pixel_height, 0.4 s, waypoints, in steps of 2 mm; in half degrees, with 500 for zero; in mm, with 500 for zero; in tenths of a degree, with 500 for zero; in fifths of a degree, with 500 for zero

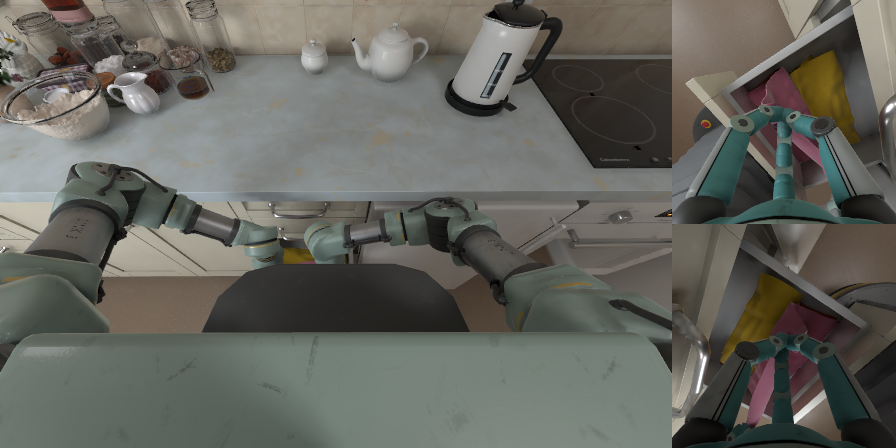R -9 762 300, 9 98 18, 2 18 -98, 0, tips 0 -2 147, 2 7 146, -9 1 145. L -203 751 274, -12 99 9, 0 -9 100, 0, tips 0 3 147, 7 -4 147, -7 -3 146. Base. Head 0 60. Camera 1386, 0 87 50, 100 0 0

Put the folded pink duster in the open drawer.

R333269303488502500553t500534471i465474459m537483465 L271273307490499501553t500467473i461522459m539522460 B500500500
